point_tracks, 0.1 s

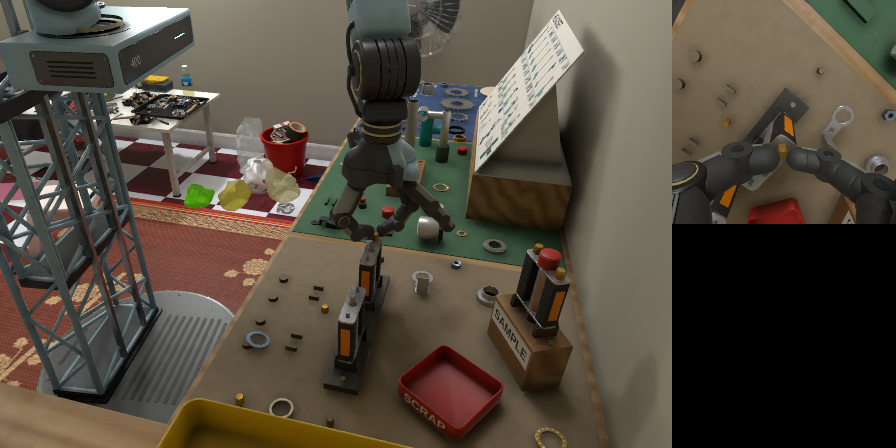R 67 18 851, 0 84 54, 93 -19 31, 5, tips 0 -16 158, 30 121 160, 0 13 160, -30 121 160. Base. Camera 1359, 0 -84 -54
0: (378.2, 169.4, 0.786)
1: (367.9, 235.1, 0.847)
2: (381.6, 232.0, 0.855)
3: (0.000, -0.016, 0.158)
4: (0.030, 0.121, 0.160)
5: (0.000, 0.013, 0.160)
6: (-0.030, 0.121, 0.160)
base: (0.000, 0.000, 0.000)

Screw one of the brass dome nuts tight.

0: (378.3, 169.5, 0.787)
1: (368.8, 233.5, 0.851)
2: (380.7, 233.7, 0.851)
3: (0.000, -0.012, 0.156)
4: (0.030, 0.113, 0.166)
5: (0.000, 0.005, 0.157)
6: (-0.030, 0.113, 0.166)
